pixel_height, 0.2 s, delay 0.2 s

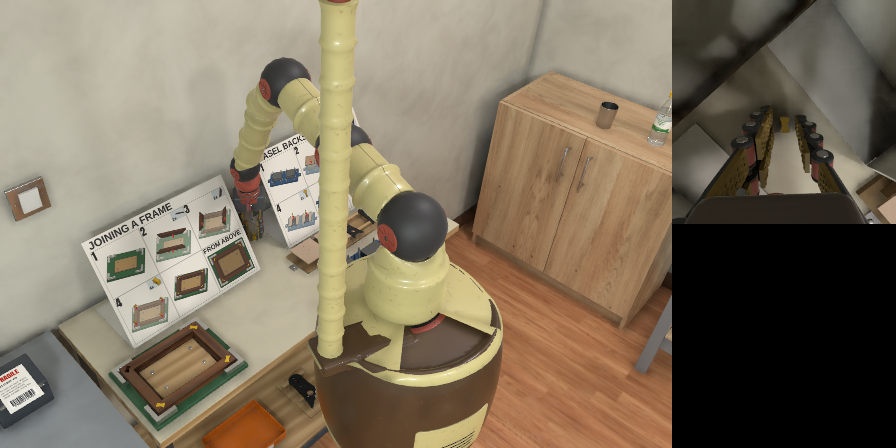R -218 1273 1495, 1 99 16, 99 -3 12, 25. Base. Camera 1299, 2 64 77, 100 -3 0

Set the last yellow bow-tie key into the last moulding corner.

R253231026500500500475 B500500500
